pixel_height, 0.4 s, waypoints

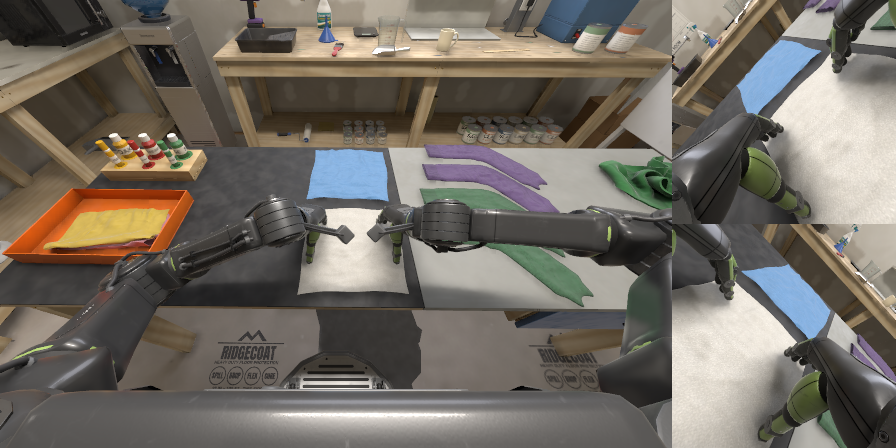R 131 468 316, -1 100 1, -19 -1 98, 96, tips 15 -12 123, 21 106 124, 3 107 125, -13 107 121, -28 102 104. L -50 470 319, 0 100 1, -23 1 -97, 96, tips 15 12 123, 21 -105 124, 4 -106 125, -13 -107 122, -28 -105 102. Base. Head 0 52. Camera 496, 0 79 61, 100 0 0

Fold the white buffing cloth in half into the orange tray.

R386240014t500501501i500500500m500500500r500500501l499503498 L315240013500500500500t500499501i500500500m500500501r500501500l500500500 B500500500 E500500
